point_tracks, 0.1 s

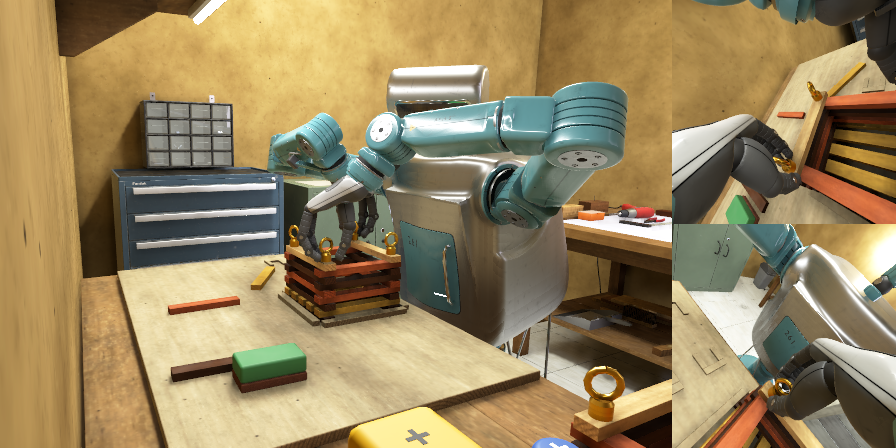R 39 15 1034, -1 98 18, 78 -11 62, 20, tips 15 29 125, 22 64 126, 5 64 126. L -13 49 855, -1 98 18, 100 3 -10, 22, tips 15 -28 124, 22 -66 126, 4 -65 126. Base. Camera 338, 1 -98 -18
0: (354.3, 172.8, 1.013)
1: (346.2, 231.3, 1.022)
2: (360.6, 229.1, 1.047)
3: (0.015, 0.029, 0.125)
4: (0.022, 0.064, 0.126)
5: (0.005, 0.064, 0.126)
10: (328.0, 182.3, 0.834)
11: (339.8, 251.8, 0.853)
12: (315.5, 251.0, 0.857)
13: (0.015, -0.028, 0.124)
14: (0.022, -0.066, 0.126)
15: (0.004, -0.065, 0.126)
base: (0.000, 0.000, 0.000)

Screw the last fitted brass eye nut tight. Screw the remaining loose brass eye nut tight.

0: (354.8, 172.9, 1.014)
1: (348.2, 231.3, 1.024)
2: (358.8, 229.4, 1.046)
3: (0.016, 0.036, 0.123)
4: (0.021, 0.060, 0.124)
5: (0.005, 0.062, 0.124)
10: (327.0, 181.5, 0.834)
11: (336.2, 250.7, 0.856)
12: (316.8, 250.6, 0.855)
13: (0.015, -0.033, 0.124)
14: (0.022, -0.061, 0.125)
15: (0.004, -0.062, 0.125)
